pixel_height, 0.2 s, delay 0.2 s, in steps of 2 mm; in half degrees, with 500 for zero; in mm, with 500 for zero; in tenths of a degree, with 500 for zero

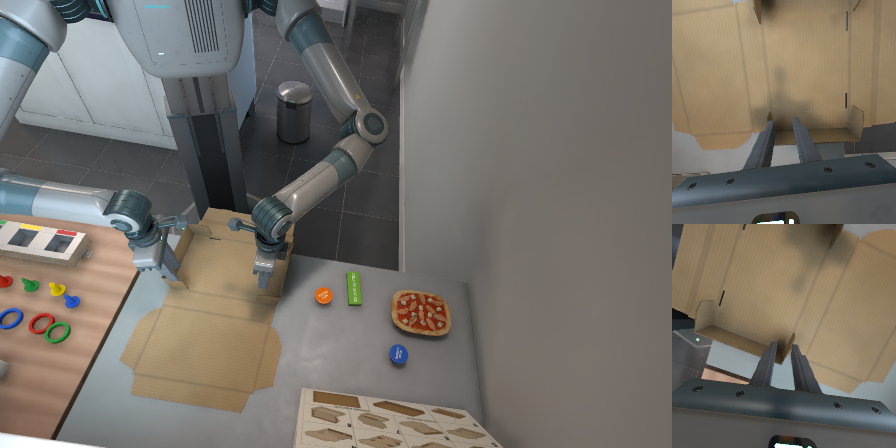R -325 873 448, 11 99 0, 11 -1 -99, 27. L -86 866 441, -10 99 -5, 7 6 100, 32. Base. Camera 1757, 10 80 59, 99 -12 0

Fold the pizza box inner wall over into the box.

R171257443494403506503 L276240451478503495509 B500500500
